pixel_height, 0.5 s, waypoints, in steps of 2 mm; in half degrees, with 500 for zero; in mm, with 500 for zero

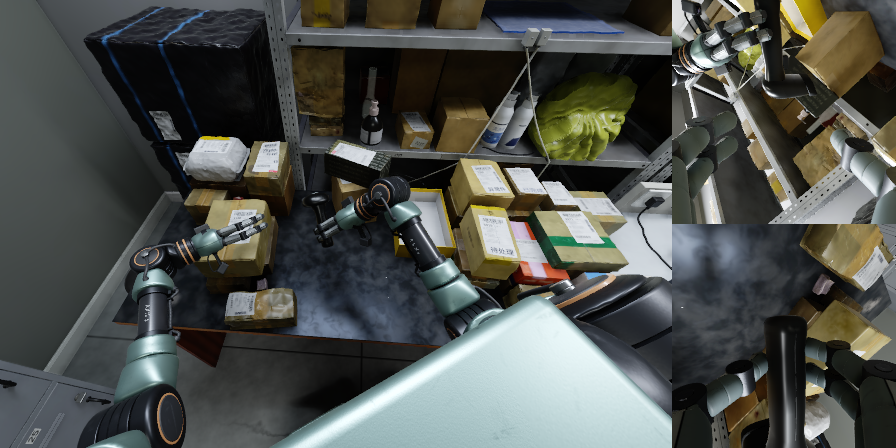R -25 596 454, -60 79 13, -67 -41 -61, 25, tips 0 -20 144, 12 22 146, -12 22 146. L -205 529 438, 81 6 58, -47 65 59, 78, tips 0 48 146, 12 -47 147, -12 -47 147. Camera 1571, 0 77 63, 100 0 0

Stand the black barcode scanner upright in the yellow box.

R369239471483540494485t500523489i500482493m500480493 L254221521500500500548t500527500i500473500m500474499
